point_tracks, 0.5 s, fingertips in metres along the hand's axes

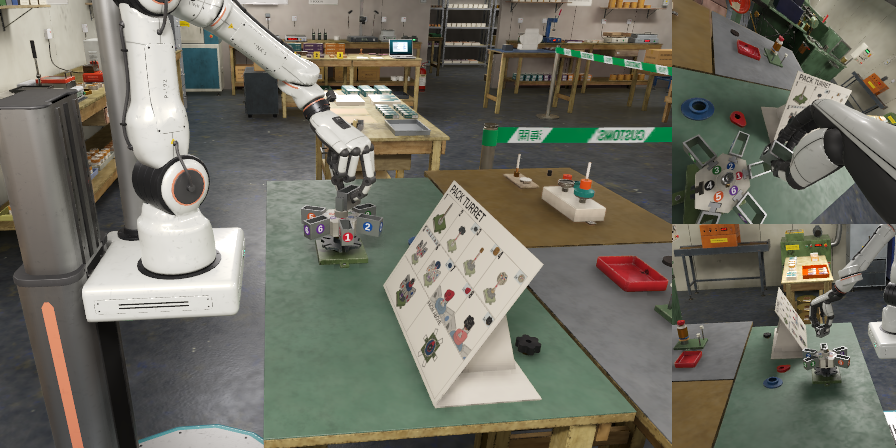R 33 -80 1301, -1 93 37, 83 22 -52, 23, tips 22 44 176, 33 88 178, 8 88 177, -14 60 79, -31 59 72. Base. Camera 1489, 1 -92 -38
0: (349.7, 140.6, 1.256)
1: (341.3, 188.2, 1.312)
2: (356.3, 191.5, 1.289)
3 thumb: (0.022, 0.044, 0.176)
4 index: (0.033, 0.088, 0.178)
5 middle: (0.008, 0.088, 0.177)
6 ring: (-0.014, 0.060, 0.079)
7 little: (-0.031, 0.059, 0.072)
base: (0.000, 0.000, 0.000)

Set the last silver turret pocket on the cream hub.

0: (341.8, 122.9, 1.355)
1: (335.4, 168.7, 1.403)
2: (346.4, 169.2, 1.400)
3 thumb: (0.025, 0.079, 0.162)
4 index: (0.031, 0.070, 0.171)
5 middle: (0.008, 0.071, 0.170)
6 ring: (-0.015, 0.061, 0.079)
7 little: (-0.030, 0.059, 0.073)
